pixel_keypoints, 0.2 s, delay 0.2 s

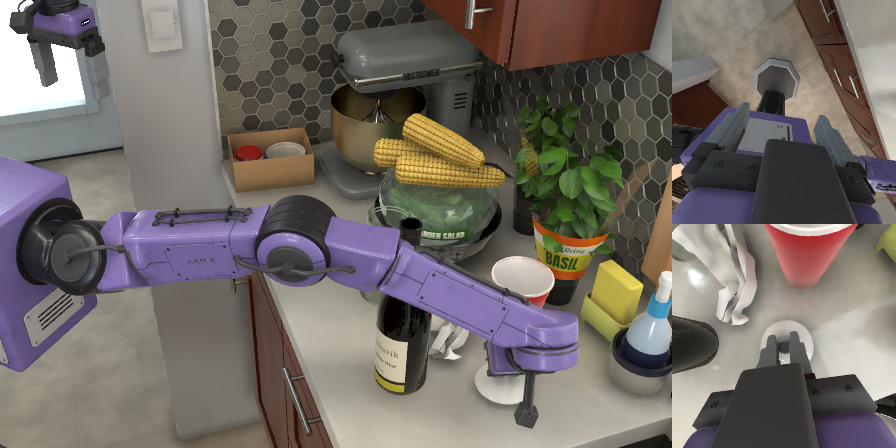R 257 217 1166, -4 34 94, 100 -4 5, 19. L -409 -220 1201, 0 81 59, 90 26 -36, 94. Camera 903, 0 -81 -59

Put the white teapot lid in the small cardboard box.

R691676485663700487677699486 L223178500
